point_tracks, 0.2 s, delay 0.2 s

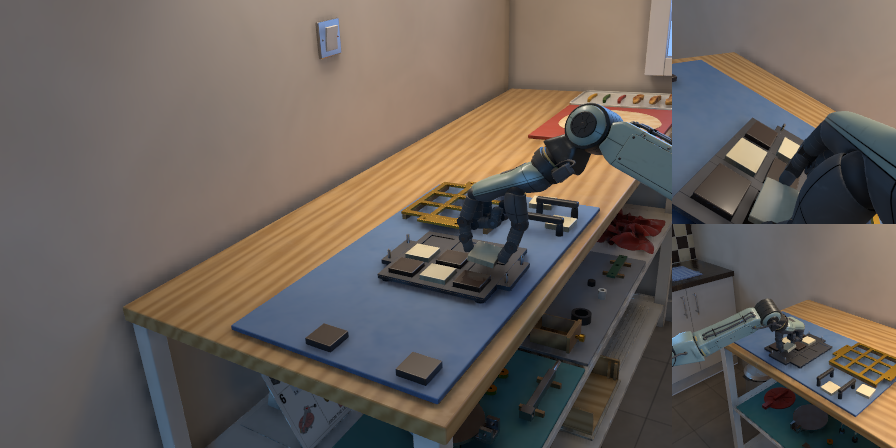R 258 40 1110, -12 94 33, -84 -27 47, 28, tips 21 23 149, 20 85 150, 8 54 78, -13 50 69. Camera 559, -9 -92 -39
0: (498.7, 179.6, 1.071)
1: (497.8, 250.4, 1.099)
2: (471.7, 242.4, 1.122)
3: (0.021, 0.023, 0.149)
4: (0.020, 0.085, 0.150)
5: (0.008, 0.054, 0.078)
6: (-0.013, 0.050, 0.069)

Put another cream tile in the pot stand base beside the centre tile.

0: (498.6, 187.8, 1.076)
1: (493.4, 256.7, 1.108)
2: (475.8, 251.2, 1.123)
3: (0.022, 0.030, 0.148)
4: (0.021, 0.078, 0.149)
